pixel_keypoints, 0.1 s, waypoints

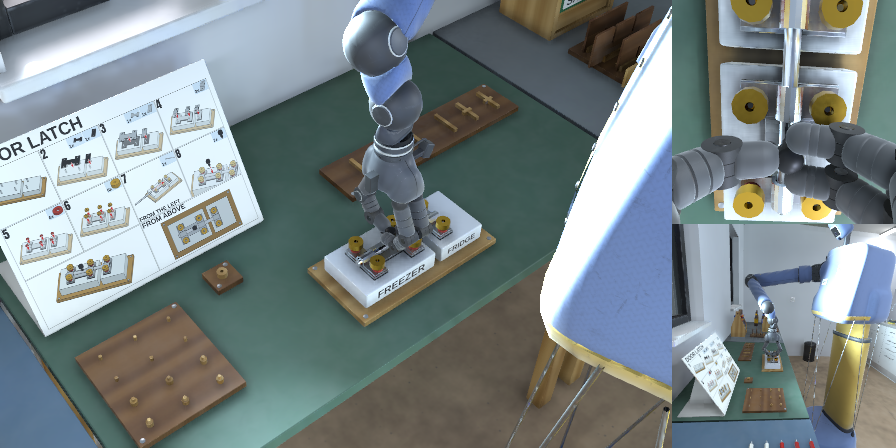R 87 18 1445, 1 72 69, 62 54 -57, 2, tips 0 -14 157, 15 10 159, -15 11 159. Base. Camera 1111, 1 -71 -71

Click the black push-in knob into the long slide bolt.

R555438504549515503556524505t500516491i500488493m500483491 B500500500
